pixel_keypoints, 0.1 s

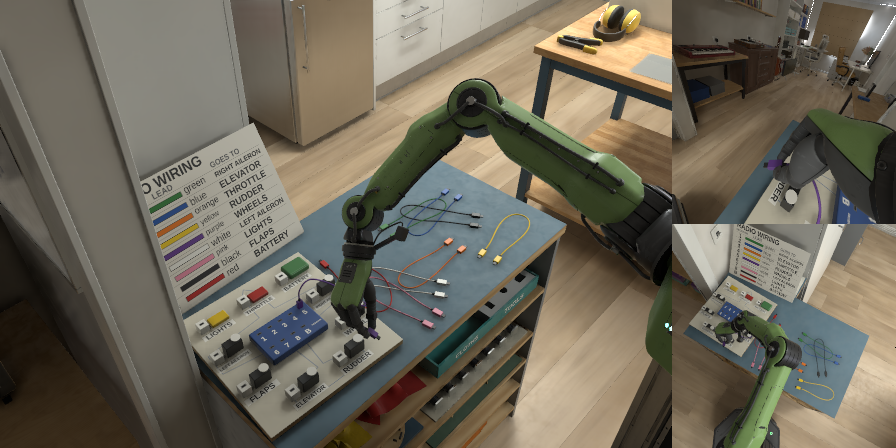R 60 202 1208, 30 86 42, -59 52 -63, 1, tips 15 34 124, 17 57 126, 7 44 63, -10 42 56. Base. Camera 1941, -4 -75 -66

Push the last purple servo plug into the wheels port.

R512566488533639488528646491t501515495i502485495m500500500r500500500 B500500500
